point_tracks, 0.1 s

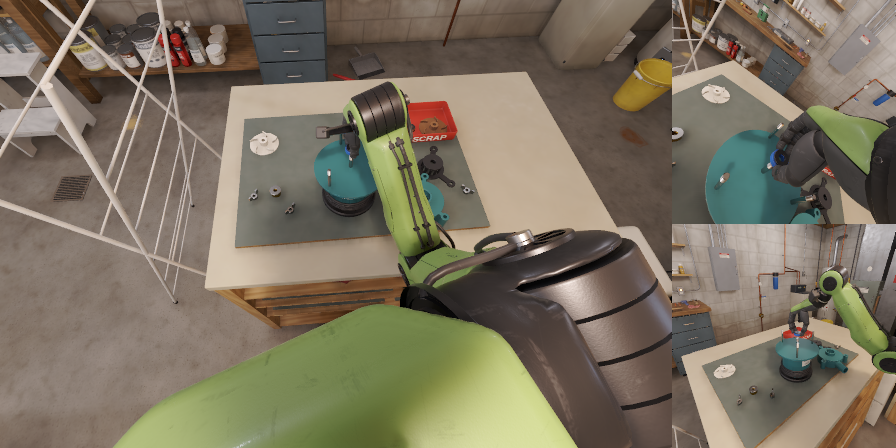R 37 -173 633, 0 42 91, -8 -90 42, 23, tips 15 28 124, 24 66 125, 6 65 125, -10 43 57. Base. Head -24 63. Camera 694, 0 -45 -89
0: (354.9, 101.7, 0.524)
1: (352.6, 153.0, 0.624)
2: (350.6, 137.8, 0.642)
3: (0.015, 0.028, 0.124)
4: (0.024, 0.066, 0.125)
5: (0.006, 0.065, 0.125)
6: (-0.010, 0.043, 0.057)
base: (0.000, 0.000, 0.000)
head: (-0.414, 1.101)

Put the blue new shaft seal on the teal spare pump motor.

0: (354.6, 107.0, 0.534)
1: (352.0, 154.0, 0.637)
2: (350.7, 143.9, 0.649)
3: (0.015, 0.035, 0.122)
4: (0.024, 0.062, 0.124)
5: (0.006, 0.062, 0.124)
